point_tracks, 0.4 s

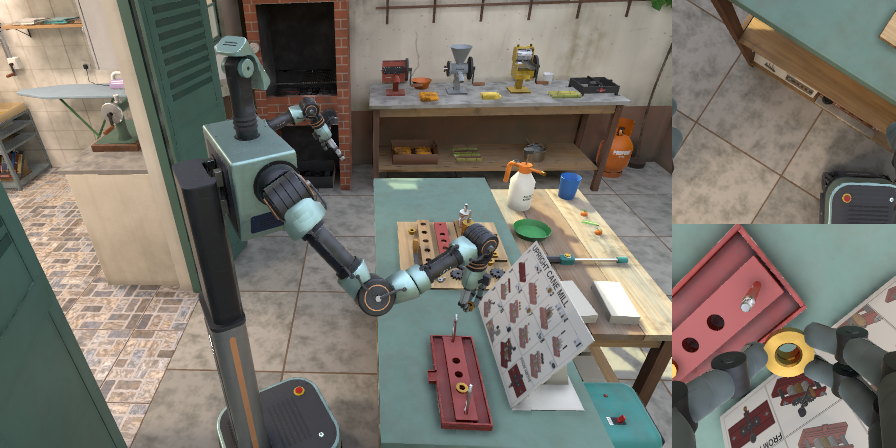R 388 233 1333, 5 82 58, 66 -46 60, 21, tips 0 -18 144, 12 20 146, -12 19 146. L -7 -310 1970, 43 64 64, 44 47 -77, 126, tips 0 75 145, 12 -74 147, -12 -74 147. Base. Camera 1100, -4 -85 -53
0: (473.6, 272.1, 1.264)
1: (464.9, 307.2, 1.321)
2: (471.7, 299.3, 1.346)
3: (0.000, -0.018, 0.144)
4: (0.012, 0.020, 0.146)
5: (-0.012, 0.019, 0.146)
10: (320.9, 129.2, 1.893)
11: (341.1, 156.8, 1.914)
12: (326.1, 145.0, 2.026)
13: (0.000, 0.075, 0.145)
14: (0.012, -0.074, 0.147)
15: (-0.012, -0.074, 0.147)
base: (0.000, 0.000, 0.000)

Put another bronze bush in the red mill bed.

0: (473.4, 271.4, 1.266)
1: (466.1, 305.2, 1.327)
2: (470.4, 300.2, 1.343)
3: (0.000, 0.011, 0.129)
4: (0.012, -0.006, 0.135)
5: (-0.012, -0.008, 0.134)
10: (320.8, 129.2, 1.896)
11: (340.9, 156.8, 1.916)
12: (326.0, 145.2, 2.029)
base: (-0.032, -0.048, -0.119)
